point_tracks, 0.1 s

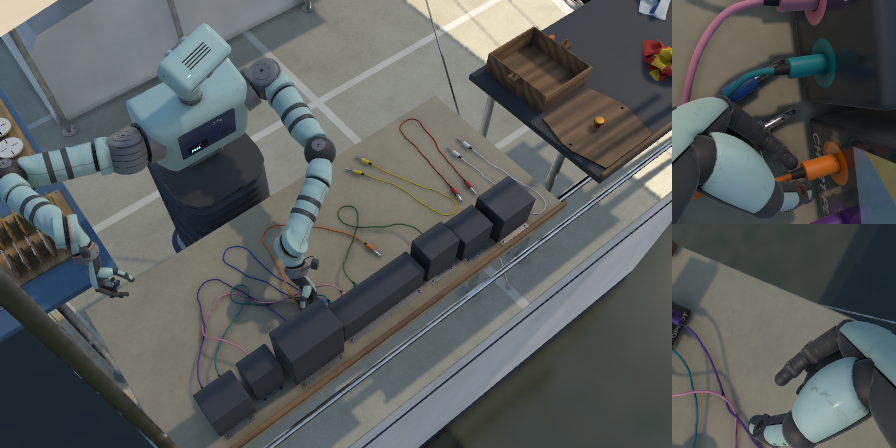R -527 157 1595, 88 29 37, -42 85 31, 18, tips 13 18 105, 13 61 105, 5 37 62. L -81 249 1732, -6 97 -22, -40 -23 -89, 6, tips 12 -26 105, 13 -53 106, 6 -37 58. Base. Camera 1628, -3 -54 -84
0: (77.1, 272.8, 1.551)
1: (128.5, 279.1, 1.589)
2: (123.8, 291.6, 1.601)
3: (0.013, 0.018, 0.105)
4: (0.013, 0.061, 0.105)
5: (0.005, 0.037, 0.062)
10: (308.6, 270.5, 1.758)
11: (303.3, 313.4, 1.720)
12: (307.6, 314.4, 1.743)
13: (0.012, -0.026, 0.105)
14: (0.013, -0.053, 0.106)
15: (0.006, -0.037, 0.058)
base: (0.000, 0.000, 0.000)

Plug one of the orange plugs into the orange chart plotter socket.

0: (76.6, 272.1, 1.551)
1: (128.1, 278.4, 1.589)
2: (123.4, 291.0, 1.601)
5: (0.005, 0.037, 0.063)
10: (308.2, 269.8, 1.759)
11: (301.8, 312.3, 1.714)
12: (308.3, 313.9, 1.749)
13: (0.013, -0.018, 0.105)
14: (0.013, -0.062, 0.105)
15: (0.005, -0.037, 0.062)
